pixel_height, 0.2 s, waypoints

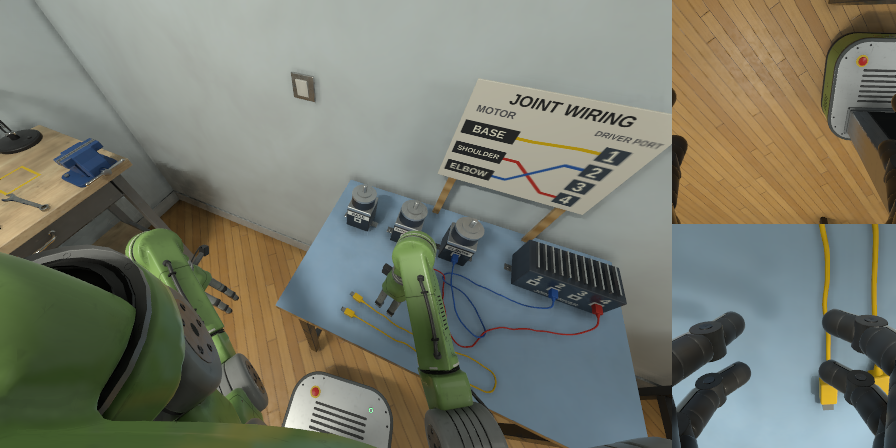R 162 701 258, 1 100 1, -65 1 -76, 47, tips 18 -31 147, 18 31 147, -18 31 147, -18 -31 147. L -356 687 255, 0 100 0, 96 0 -27, 126, tips 18 74 147, 18 -74 147, -18 -74 147, -18 74 147. Base. Camera 772, 0 81 59, 100 0 0

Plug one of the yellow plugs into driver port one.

R374297056499492502500t500500500i500501500m500500500r500500500 L206295085 B500500500
